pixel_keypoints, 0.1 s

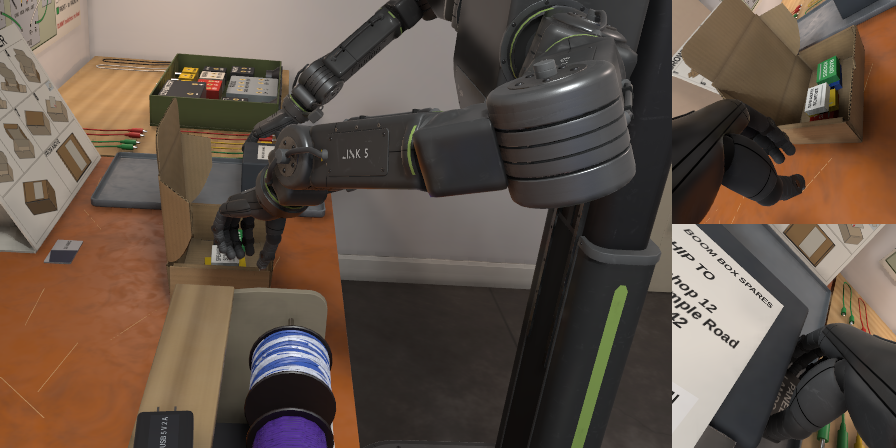R -142 -123 1522, -9 90 42, -100 -7 -7, 50, tips 13 7 105, 18 70 105, 3 70 105, -11 69 102, -23 66 92. L -102 38 926, -14 87 47, 67 44 -60, 20, tips 12 -23 104, 18 -55 105, 3 -56 105, -11 -56 102, -23 -58 91. Base. Camera 563, 9 -90 -42

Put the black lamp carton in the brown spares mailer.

R435298489445386489418382490t500514499i500493499m500495499r500498500l500500500 L427415500429556498408532501t500500500i500500500m500500500l500500500 B500500500
